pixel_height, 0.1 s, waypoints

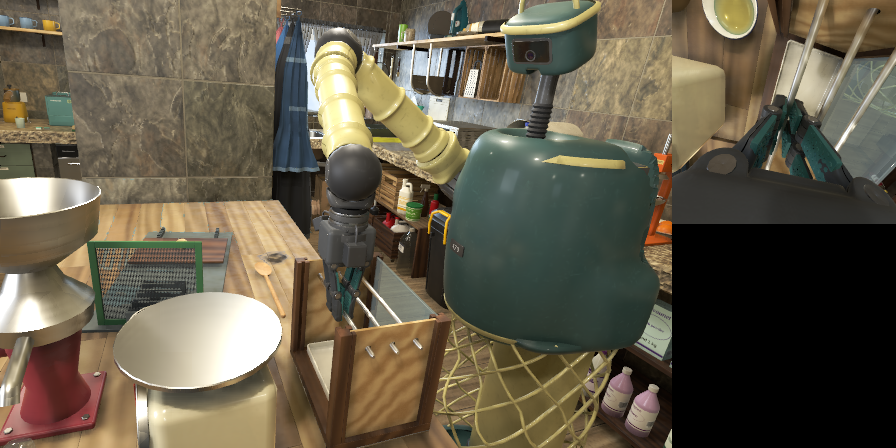R 36 366 616, -1 100 0, 94 1 33, 6. Base. Camera 557, 3 34 94, 100 -8 0

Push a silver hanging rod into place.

R339303192501501500494 B500500500
